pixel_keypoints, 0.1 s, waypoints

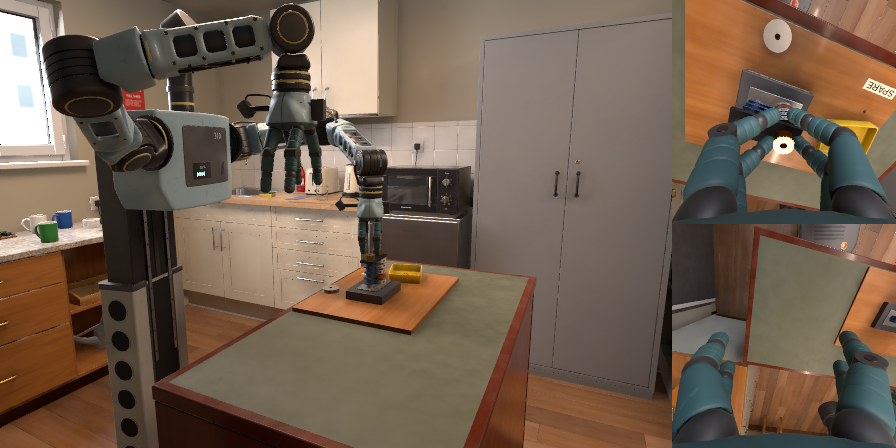R -67 -69 700, 1 98 18, 27 -17 95, 112, tips 19 -66 131, 19 66 131, -19 66 131, -19 -66 131. L 90 63 1144, 1 98 18, 17 -18 97, 5, tips 19 11 129, 19 -11 129, -19 -18 132, -19 17 132. Base. Camera 1253, -1 -98 -18

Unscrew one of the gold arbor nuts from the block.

R455318500 L533467497533534494534536500t500479489i500530481m500540476r500460475 B500501500
